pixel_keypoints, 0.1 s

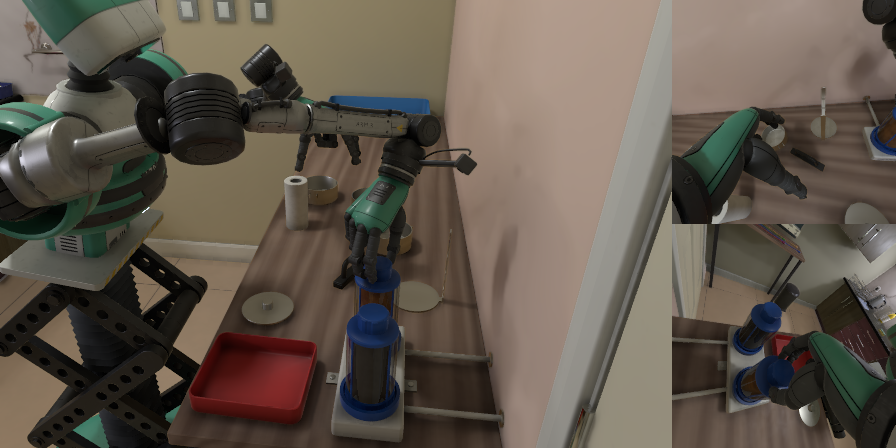R 69 66 837, 0 88 48, -65 36 -67, 43, tips 15 17 125, 24 76 126, 6 74 126, -10 40 66, -21 39 60. L -16 -123 1041, 11 98 17, -95 15 -28, 96, tips 15 12 123, 23 -106 124, 6 -106 125, -10 -40 66, -21 -39 60. Base. Camera 656, 0 -88 -48

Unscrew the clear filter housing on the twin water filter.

R545458500551548498532572502t500504500i500494500m500500499r500500500l500500500 L484315500t500500500i500500500r500500501l500500500 B500500500
